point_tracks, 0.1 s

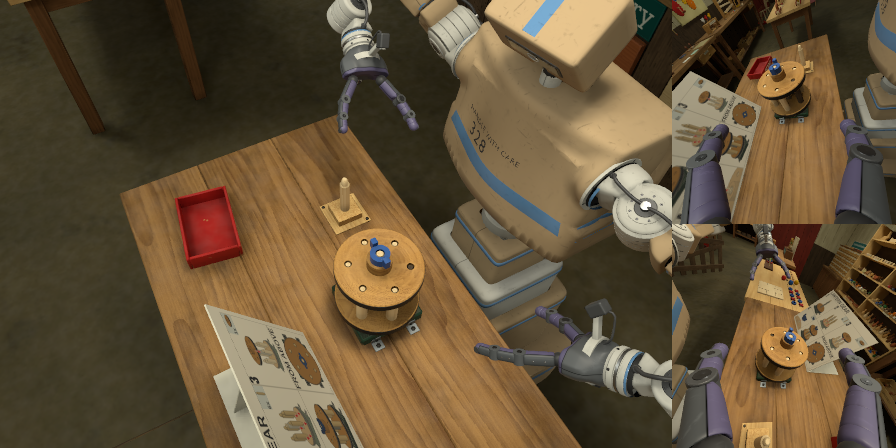R 77 -180 1004, 22 95 -21, -89 11 -44, 126, tips 0 -74 146, 0 74 147. L 269 160 833, -61 -17 77, 78 -27 56, 126, tips 0 75 146, 0 -74 147. Base. Camera 1044, -2 -58 -81
0: (362.2, 64.3, 1.029)
1: (411.1, 122.3, 1.036)
2: (341.7, 124.7, 0.971)
3: (0.000, -0.074, 0.146)
4: (0.000, 0.074, 0.147)
10: (592.2, 358.0, 0.740)
11: (542.5, 312.0, 0.874)
12: (483.8, 348.6, 0.792)
13: (0.000, 0.075, 0.146)
14: (0.000, -0.074, 0.147)
base: (0.000, 0.000, 0.000)

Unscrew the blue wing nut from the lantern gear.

0: (362.2, 64.2, 1.029)
1: (411.1, 122.2, 1.036)
2: (341.8, 124.6, 0.972)
10: (569.0, 350.2, 0.755)
11: (527.2, 309.9, 0.891)
12: (465.6, 324.9, 0.806)
